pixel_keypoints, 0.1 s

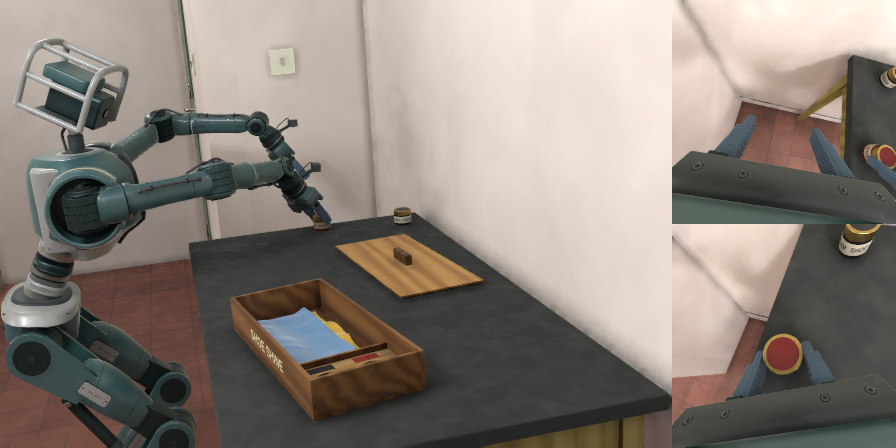R -45 -17 2274, 52 63 58, 66 14 -74, 48. L -105 -161 2477, 64 69 33, 23 24 -94, 75. Base. Camera 605, -8 -96 -26

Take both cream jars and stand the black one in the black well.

R460439498477478496489482499 B500500500
